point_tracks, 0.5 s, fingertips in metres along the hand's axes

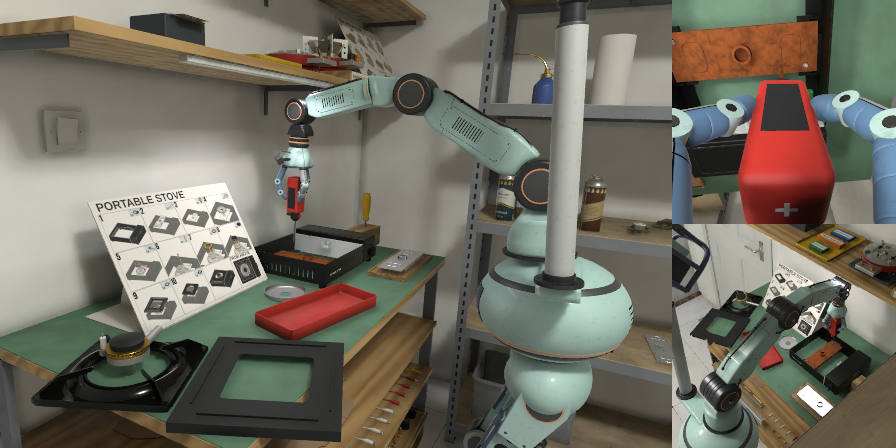R -123 -84 1384, -8 97 24, -47 -25 85, 41, tips 0 -30 145, 25 15 145, -23 13 145. Base. Camera 443, 4 -98 -22
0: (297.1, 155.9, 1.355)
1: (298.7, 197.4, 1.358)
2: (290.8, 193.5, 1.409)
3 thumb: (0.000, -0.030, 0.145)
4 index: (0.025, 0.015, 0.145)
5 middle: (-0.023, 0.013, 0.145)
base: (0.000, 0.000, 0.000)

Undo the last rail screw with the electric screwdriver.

0: (289.0, 155.0, 1.380)
1: (289.1, 195.3, 1.390)
2: (283.4, 192.2, 1.429)
3 thumb: (0.001, 0.001, 0.129)
4 index: (-0.009, -0.012, 0.118)
5 middle: (0.003, -0.004, 0.130)
